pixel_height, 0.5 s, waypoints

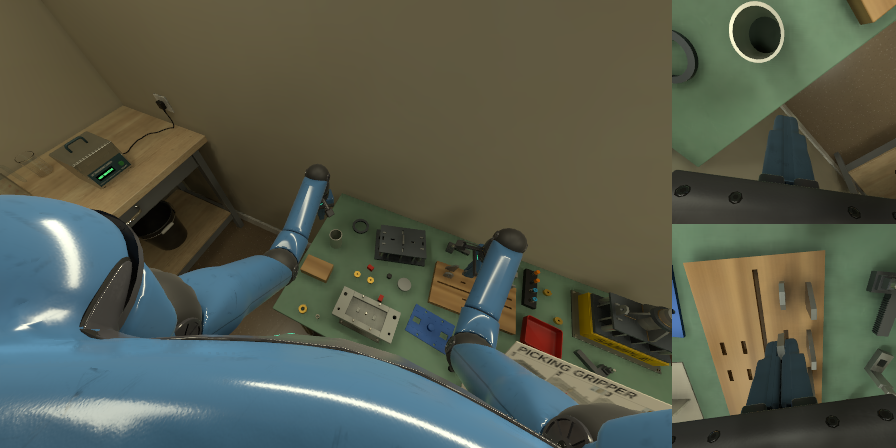R 462 791 295, 0 100 -1, 28 1 96, 6. L -59 783 530, 0 100 1, -97 0 -26, 0. Base. Camera 902, 0 85 53, 100 0 0

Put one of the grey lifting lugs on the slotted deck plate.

R442258118497435504494 L320214119 B500500500
